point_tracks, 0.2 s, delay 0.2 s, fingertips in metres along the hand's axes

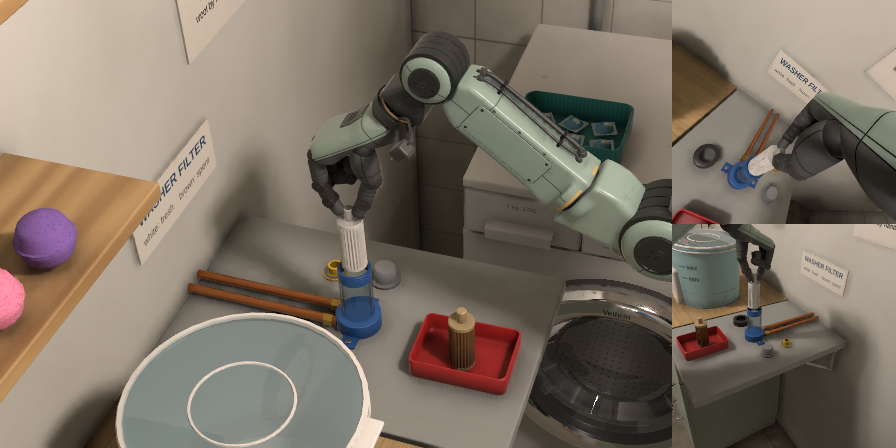R 17 -25 1526, 8 76 65, -93 -18 33, 0, tips 19 43 148, 21 71 150, 9 53 76, -13 51 67. Base. Camera 1198, -8 -76 -65
0: (340.6, 133.6, 1.448)
1: (354.5, 206.1, 1.522)
2: (340.8, 203.5, 1.529)
3 thumb: (0.019, 0.043, 0.148)
4 index: (0.021, 0.071, 0.150)
5 middle: (0.009, 0.053, 0.076)
6 ring: (-0.013, 0.051, 0.067)
base: (0.000, 0.000, 0.000)

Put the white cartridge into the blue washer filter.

0: (342.3, 137.1, 1.452)
1: (354.7, 208.9, 1.527)
2: (341.1, 206.1, 1.534)
3 thumb: (0.020, 0.052, 0.146)
4 index: (0.022, 0.063, 0.147)
6 ring: (-0.013, 0.051, 0.068)
